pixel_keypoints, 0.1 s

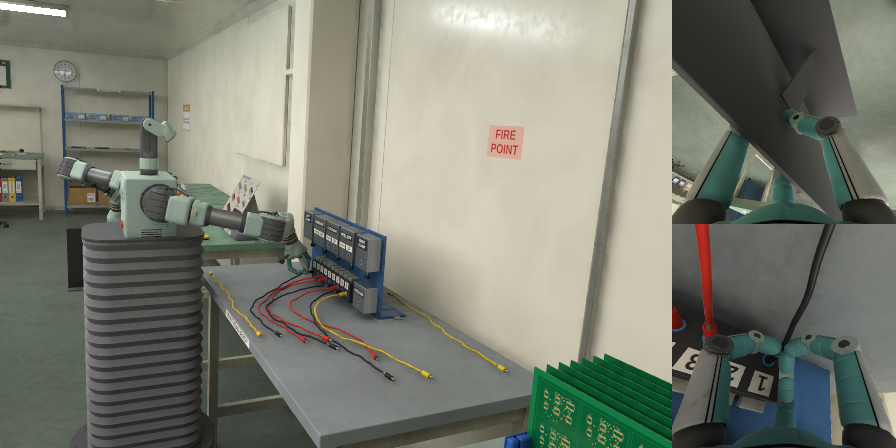R -125 201 2262, 35 88 34, -38 -20 90, 2, tips 0 -12 132, 7 5 131, -4 5 130. L -1046 68 2657, -17 90 39, 40 43 -81, 0, tips 0 7 146, 5 -6 146, -4 -6 145. Base. Camera 650, 6 -98 -18

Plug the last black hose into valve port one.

R458534500471574496468570505t500491500i511505502m485505502 L282485500283524491281513508t500463468i460527451m538526454 B500500500
